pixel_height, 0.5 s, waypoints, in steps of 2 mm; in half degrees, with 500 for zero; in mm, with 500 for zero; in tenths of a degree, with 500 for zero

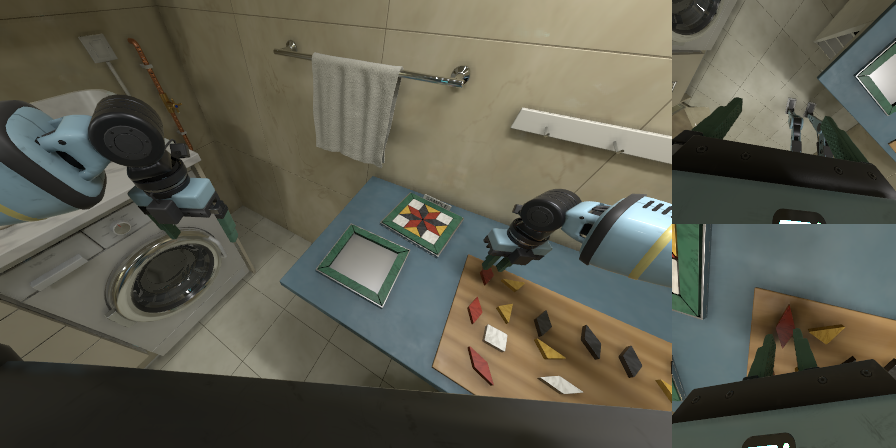R 418 518 310, 0 100 0, 99 0 -14, 26. L -264 345 280, 0 100 0, 100 0 -6, 110. Base. Camera 1355, 0 75 66, 100 0 0

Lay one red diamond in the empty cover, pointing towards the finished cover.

R493265418500500499514 L202232505 B500500500
